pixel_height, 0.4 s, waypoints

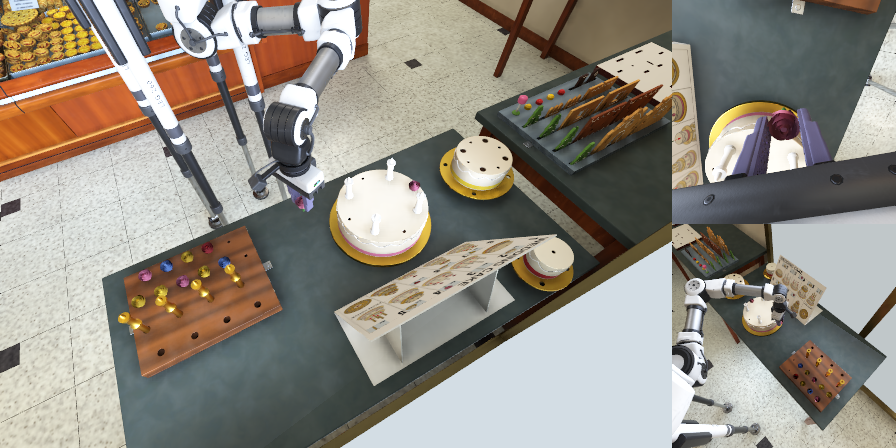R -97 602 453, 0 100 2, -78 -1 63, 29. Base. Camera 825, -3 84 54, 100 3 0

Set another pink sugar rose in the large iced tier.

R369192251500500500497 B500500500
